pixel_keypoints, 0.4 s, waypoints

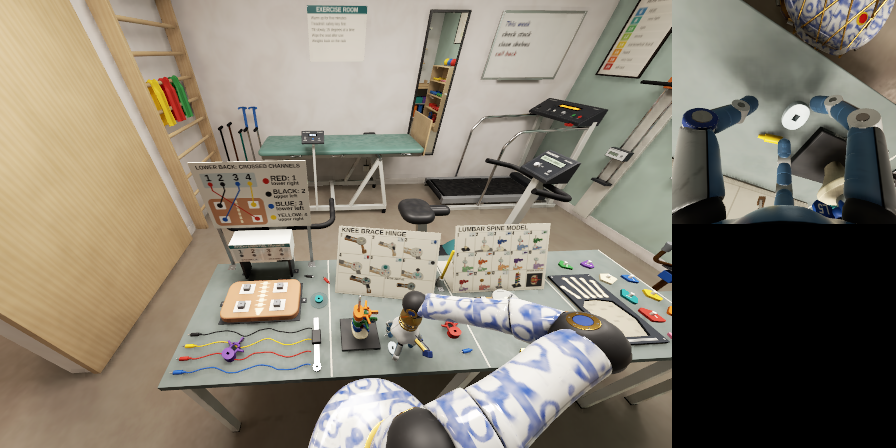R 223 427 792, -2 79 61, -100 0 -3, 67, tips 0 -41 147, 36 21 147, -36 21 147. Base. Camera 853, 0 -79 -61

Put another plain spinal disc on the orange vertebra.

R568657514571681512550682513t500499500i499499500m500500500
